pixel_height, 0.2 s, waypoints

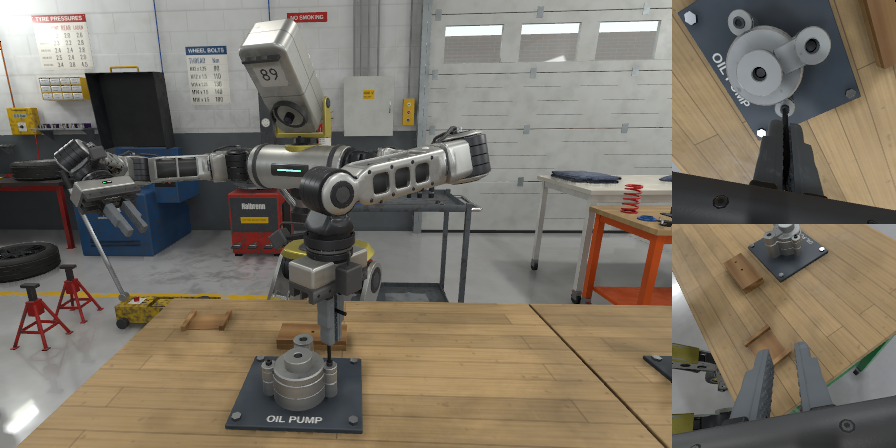R -407 191 714, 68 64 -36, -47 0 -88, 21. L -10 290 477, 0 100 0, 68 0 74, 5. Base. Camera 404, 0 26 97, 100 1 0

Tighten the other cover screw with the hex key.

R133227212 L329332114500554500495 B500500500
